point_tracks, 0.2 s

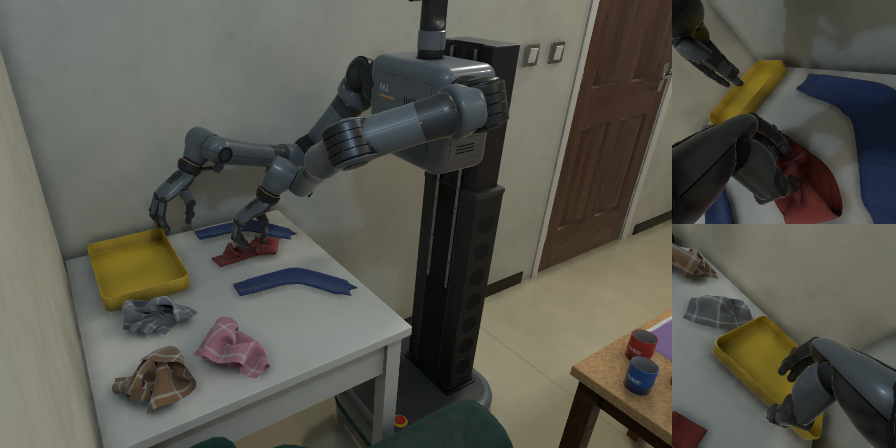R -419 -5 1279, -1 89 45, -78 28 -56, 44, tips 17 16 124, 26 76 124, 6 77 124, -15 77 121. L -231 46 1362, 10 88 46, 97 -18 14, 31, tips 17 -23 123, 26 -71 124, 6 -70 124, -15 -69 121. Base. Camera 1477, 0 -89 -46
0: (169.4, 178.9, 1.225)
1: (187.5, 218.0, 1.297)
2: (164.2, 224.7, 1.261)
3: (0.017, 0.016, 0.124)
4: (0.026, 0.076, 0.124)
5: (0.006, 0.077, 0.124)
6: (-0.015, 0.077, 0.121)
10: (244.8, 201.0, 1.306)
11: (261.7, 237.9, 1.365)
12: (243.5, 241.2, 1.358)
13: (0.017, -0.023, 0.123)
14: (0.026, -0.071, 0.124)
15: (0.006, -0.070, 0.124)
16: (-0.015, -0.069, 0.121)
base: (0.000, 0.000, 0.000)

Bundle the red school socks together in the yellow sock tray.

3: (0.017, 0.016, 0.123)
5: (0.006, 0.078, 0.124)
10: (243.9, 201.1, 1.306)
11: (260.3, 238.0, 1.365)
12: (243.1, 241.2, 1.358)
13: (0.017, -0.024, 0.123)
14: (0.025, -0.069, 0.125)
16: (-0.015, -0.070, 0.121)
